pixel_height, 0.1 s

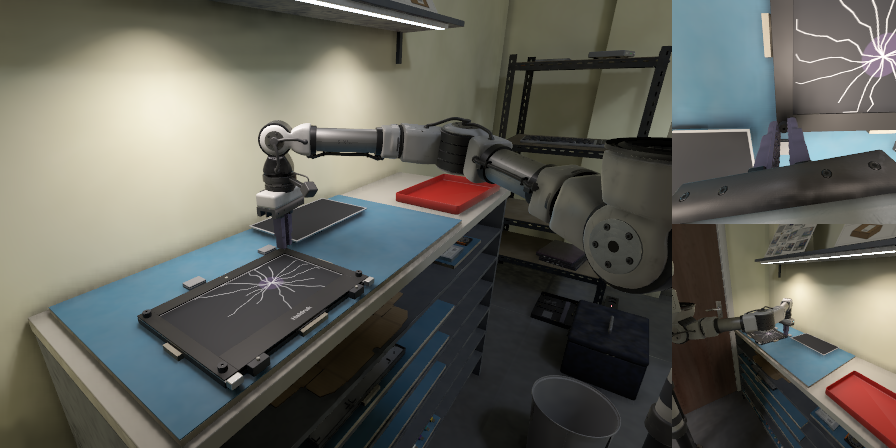R -121 328 750, -1 100 0, -44 0 -90, 12. Base. Camera 376, -1 36 93, 100 2 0

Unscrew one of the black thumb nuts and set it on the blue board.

R282239051500505500495 B500500500
